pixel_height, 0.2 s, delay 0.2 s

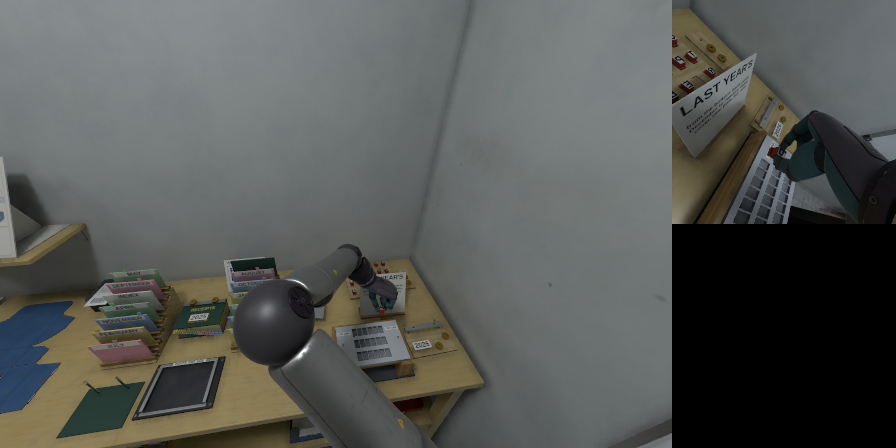R 148 616 465, 2 99 -16, 99 0 13, 2, tips 15 35 124, 16 59 125, 6 45 63, -10 42 56, -22 42 51. Base. Camera 785, 0 54 84, 100 0 0

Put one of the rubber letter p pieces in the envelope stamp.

R381321130500500500499t502513496i502489497m500500500r500500500l501499500 B500500500
